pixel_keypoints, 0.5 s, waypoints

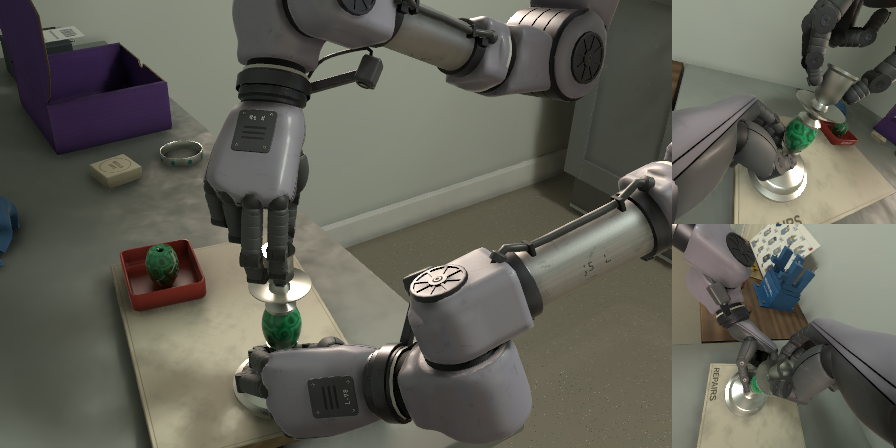R -52 32 704, 0 85 52, -19 51 -84, 24, tips 15 27 124, 22 67 125, 5 66 125, -12 41 58, -27 38 53. L -54 128 756, -32 1 95, 93 -16 32, 16, tips 15 -30 124, 21 -58 125, 5 -64 126, -12 -43 56, -28 -40 51. Base. Camera 562, 0 -85 -52

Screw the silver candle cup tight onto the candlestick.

R436372500424536495460569506t501498500i500499500m500500500r500499508l500500506 L484731504457694500437702507t504474490i499518492m500510497r500500500l500501501 B500500500
